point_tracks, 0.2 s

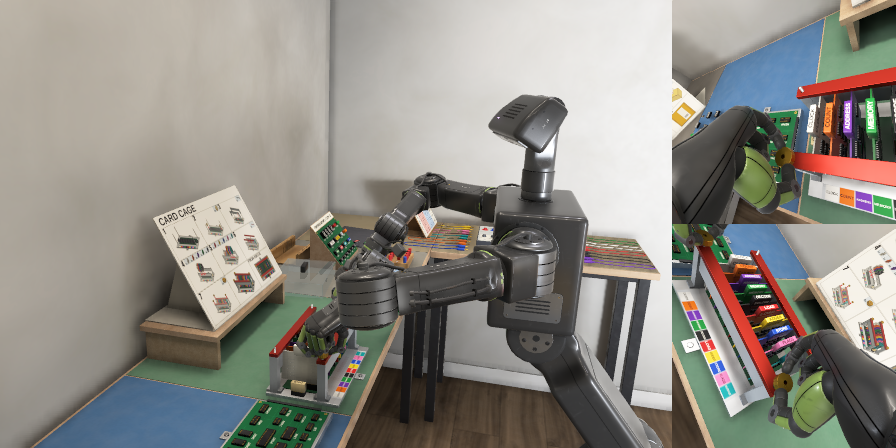R 40 211 1473, 0 97 25, -95 7 -30, 11, tips 17 28 107, 20 63 109, 7 45 63, -10 43 56, -22 42 51. L -29 283 1238, -2 96 27, 95 -6 31, 11, tips 19 -29 107, 19 -63 109, 6 -45 63, -10 -43 56, -22 -42 51. Base. Camera 702, 2 -97 -26
0: (351.4, 261.4, 1.443)
1: (356.7, 306.1, 1.477)
2: (345.2, 307.6, 1.468)
3: (0.017, 0.028, 0.107)
4: (0.020, 0.063, 0.109)
5: (0.007, 0.045, 0.063)
6: (-0.010, 0.043, 0.056)
7: (-0.022, 0.042, 0.051)
10: (322.4, 304.3, 1.206)
11: (328.4, 356.0, 1.243)
12: (314.5, 357.9, 1.233)
13: (0.019, -0.029, 0.107)
14: (0.019, -0.063, 0.109)
15: (0.006, -0.045, 0.063)
16: (-0.010, -0.043, 0.056)
17: (-0.022, -0.042, 0.051)
base: (0.000, 0.000, 0.000)

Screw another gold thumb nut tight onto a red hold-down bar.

0: (351.2, 261.6, 1.443)
1: (354.4, 306.5, 1.476)
2: (346.9, 307.5, 1.470)
3: (0.018, 0.038, 0.102)
4: (0.021, 0.050, 0.101)
6: (-0.010, 0.043, 0.055)
7: (-0.021, 0.042, 0.051)
10: (322.4, 304.9, 1.206)
11: (325.9, 356.8, 1.241)
12: (316.9, 358.1, 1.235)
13: (0.019, -0.040, 0.102)
14: (0.020, -0.050, 0.102)
15: (0.006, -0.044, 0.063)
